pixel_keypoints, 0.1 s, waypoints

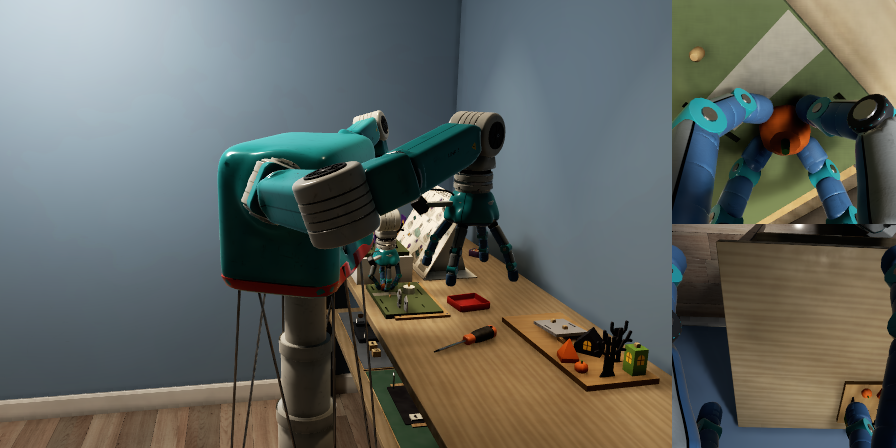R 215 69 978, 0 97 24, 54 -20 81, 126, tips 0 -73 123, 72 0 123, 0 72 123, -72 0 123. L 154 194 1895, 0 97 25, -99 4 -16, 24, tips 0 19 123, 18 0 123, 0 -19 123, -20 0 123. Base. Camera 658, 0 -97 -23

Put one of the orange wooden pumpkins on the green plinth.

R635454500613580500646546500 L549536501539592499556590500t500502500i503500500m500498500r498500500 B500500500
